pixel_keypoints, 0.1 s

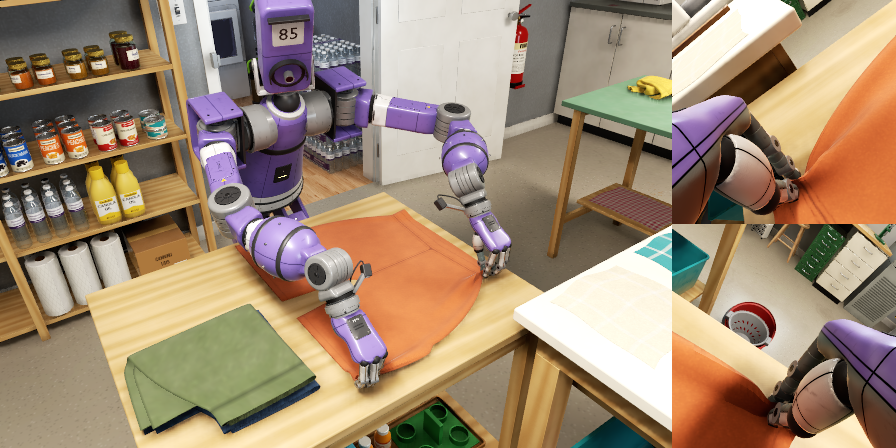R 64 288 1015, 5 85 52, 53 42 -74, 0, tips 15 37 125, 22 49 125, 3 48 126, -12 47 122. L 360 112 1282, 5 86 51, -53 -41 74, 0, tips 14 -38 124, 22 -51 126, 6 -51 125, -13 -47 122. Base. Camera 1590, -5 -86 -51

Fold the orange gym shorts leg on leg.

R532653500529719500535729500t507546472i496473485m503487492r500501500 L653504501645565501651571501t507456474i495529484m499514492r500500500 B500500500
